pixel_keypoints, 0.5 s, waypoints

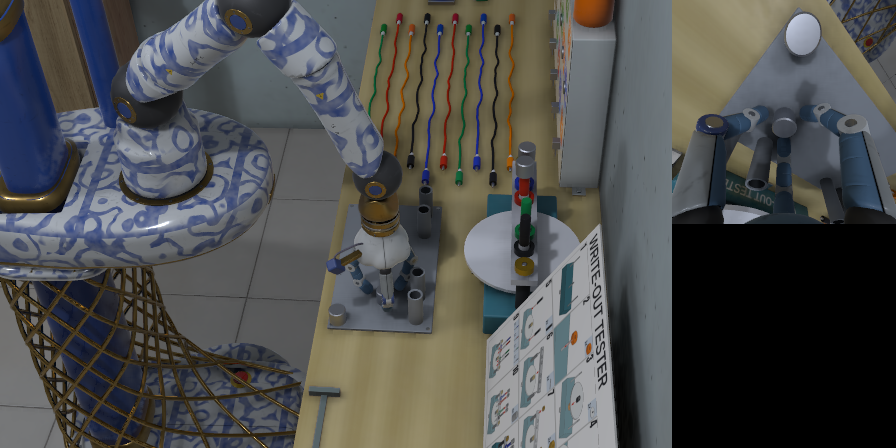R 80 110 1751, 7 73 68, -9 -67 73, 42, tips 0 -29 146, 25 14 146, -25 14 147. Base. Camera 1302, -7 -73 -68

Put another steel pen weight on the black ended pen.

R543520500549615503545583498t500507500i494497500m506497500
